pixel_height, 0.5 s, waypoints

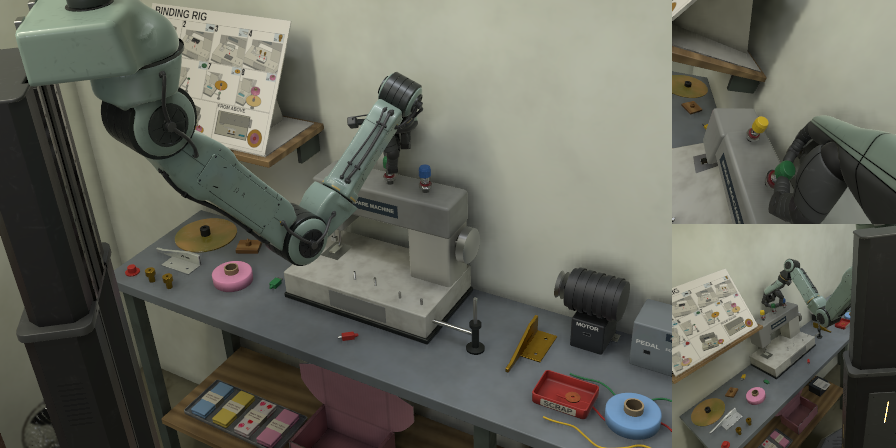R 46 884 1698, 0 100 4, -3 -4 100, 10, tips 22 36 129, 24 74 130, 8 54 76, -13 52 68. Base. Camera 1205, -4 52 86, 100 9 0

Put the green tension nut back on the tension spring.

R390166319500547500490t500506497i501492497m500499500r500500500 B500500500
